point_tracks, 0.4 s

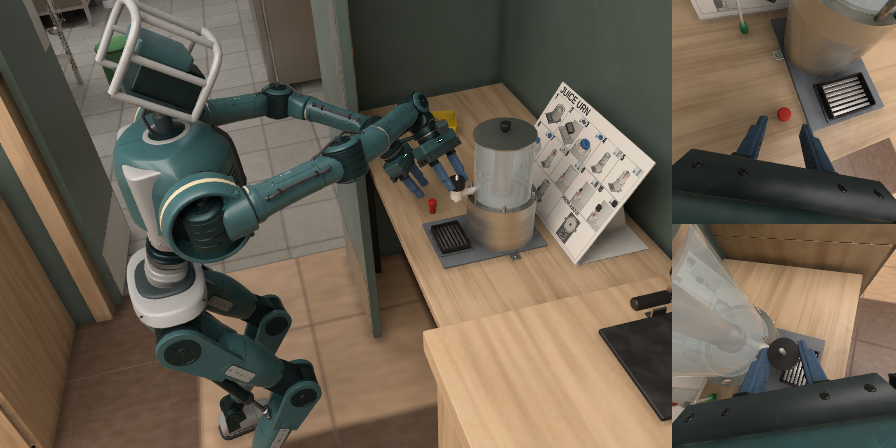R 293 -103 1492, 51 86 4, -76 48 -44, 38. L 232 -99 1672, 63 70 35, -30 63 -71, 45. Base. Camera 1080, -12 -77 -63
0: (430.5, 138.1, 1.487)
1: (463.4, 175.4, 1.505)
2: (447.4, 186.0, 1.479)
10: (394.2, 154.4, 1.629)
11: (417.7, 194.0, 1.648)
12: (422.7, 179.9, 1.695)
base: (0.000, 0.000, 0.000)

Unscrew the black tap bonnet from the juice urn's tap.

0: (423.6, 145.5, 1.465)
1: (456.9, 178.6, 1.499)
2: (454.6, 183.5, 1.485)
10: (394.3, 154.5, 1.629)
11: (417.9, 194.1, 1.648)
12: (422.8, 179.9, 1.695)
